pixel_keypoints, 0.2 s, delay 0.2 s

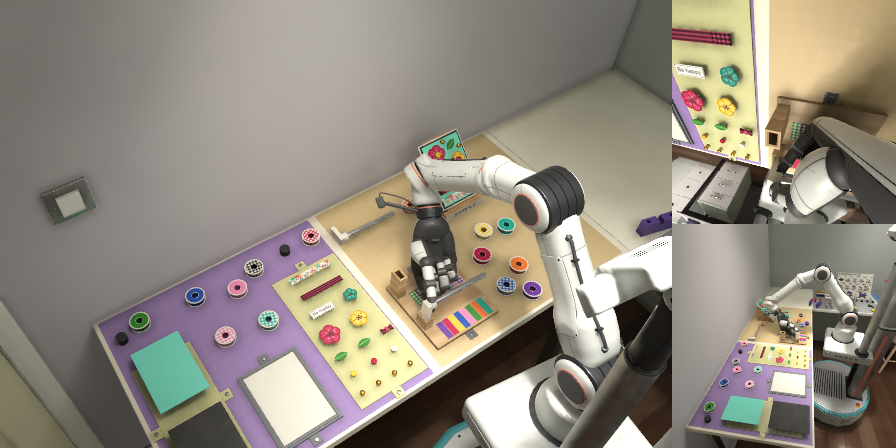R 216 172 1507, 8 79 -61, 7 60 80, 7, tips 23 45 176, 23 83 178, 9 64 88, -14 61 79, -31 59 72. Base. Camera 2147, 0 -64 -77

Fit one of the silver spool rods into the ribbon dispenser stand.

R585551505593612508592619504t503520494i502484494m500501500r500500500l500500500
